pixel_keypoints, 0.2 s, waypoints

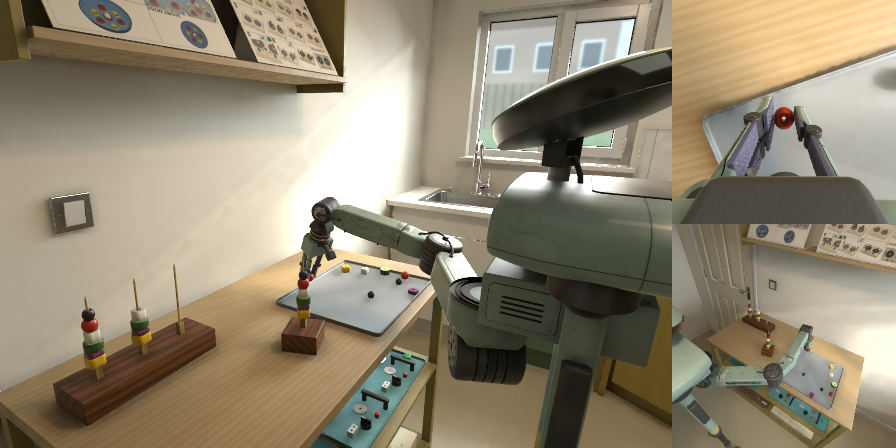R -88 163 1317, -24 83 50, 77 -15 62, 26. Base. Camera 574, 1 -96 -27

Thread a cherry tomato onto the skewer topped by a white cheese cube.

R473513472461562475470557472
